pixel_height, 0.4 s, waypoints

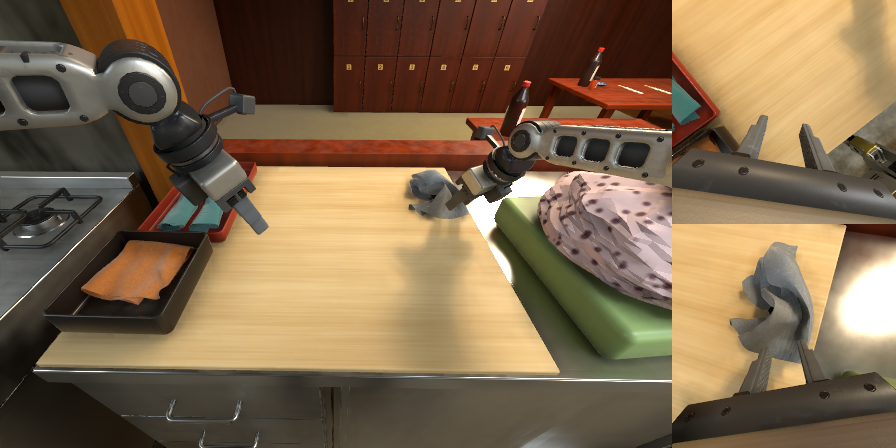R 281 376 528, -21 88 42, 90 0 45, 38. L -130 264 335, 26 94 22, 65 0 -76, 45. Base. Head 0 40. Camera 415, 0 64 77, 100 0 0

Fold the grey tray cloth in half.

R455207017 L249215150 B500500500
